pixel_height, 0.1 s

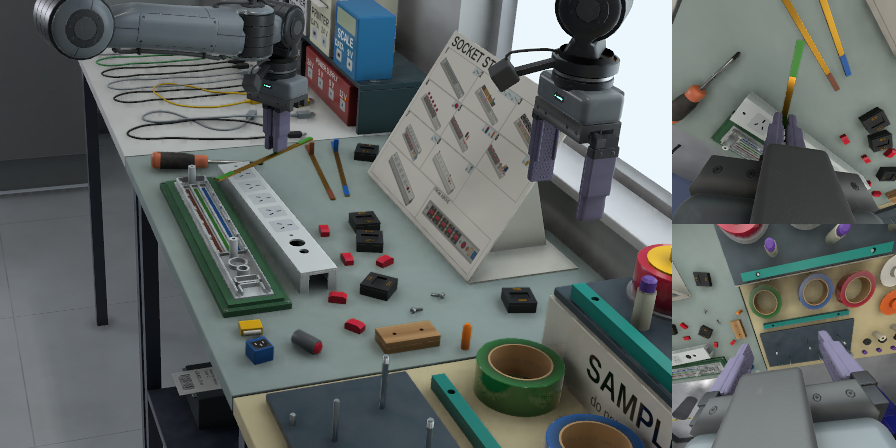R 276 472 1068, 0 100 0, 34 0 -94, 94. L -68 692 1707, 0 100 0, 80 0 -60, 8. Base. Camera 786, 2 44 90, 100 -5 0

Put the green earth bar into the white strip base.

R564188314 L269146093500532500492 B500500500
